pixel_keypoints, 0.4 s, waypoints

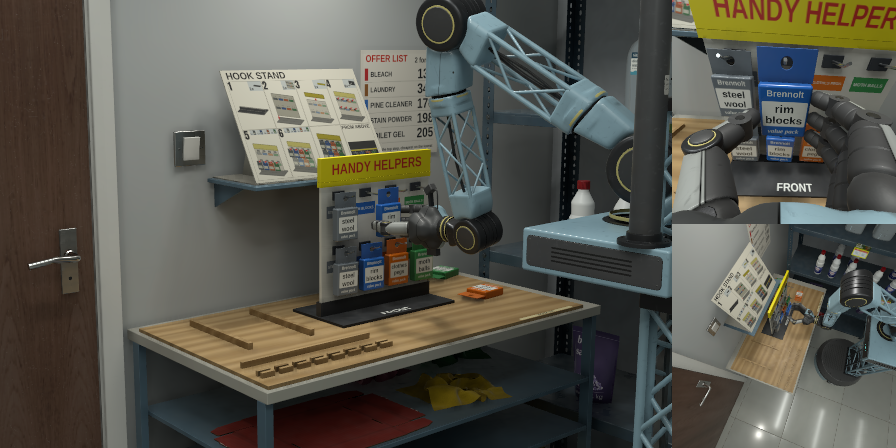R 138 -1 2383, -63 -7 77, 78 -11 62, 62, tips 0 -44 176, 30 42 178, 0 42 178, -30 42 178. Base. Camera 658, 0 -98 -17

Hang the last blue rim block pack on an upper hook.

R585499507540499508561493504t500504499i500498500m500498500r500498500 B500500500
